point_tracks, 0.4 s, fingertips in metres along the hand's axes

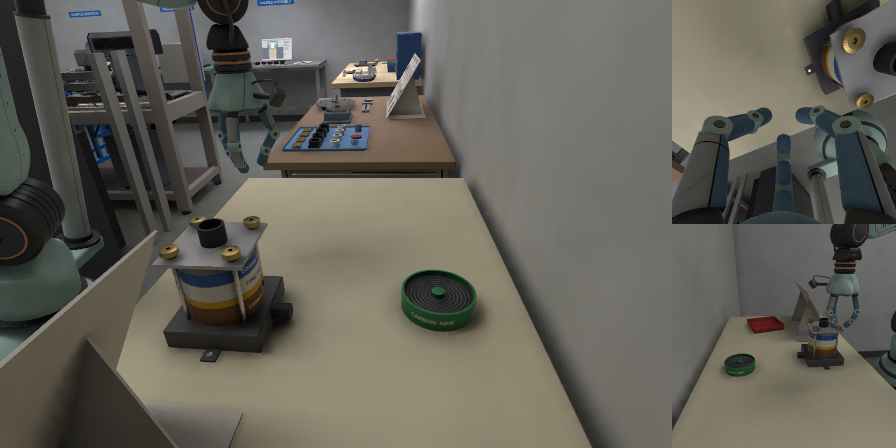R -159 -114 674, 4 88 47, -90 23 -36, 33, tips 0 -25 147, 21 12 146, -21 12 147. Base. Camera 431, -5 -88 -47
0: (235.7, 89.3, 0.618)
1: (260.7, 157.1, 0.684)
2: (231.7, 162.1, 0.665)
3 thumb: (0.000, -0.025, 0.147)
4 index: (0.021, 0.012, 0.146)
5 middle: (-0.021, 0.012, 0.147)
base: (0.000, 0.000, 0.000)

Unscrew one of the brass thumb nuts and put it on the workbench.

0: (235.7, 89.3, 0.619)
1: (260.9, 157.0, 0.685)
2: (231.6, 162.0, 0.665)
4 index: (0.021, 0.012, 0.147)
base: (0.014, -0.057, 0.000)
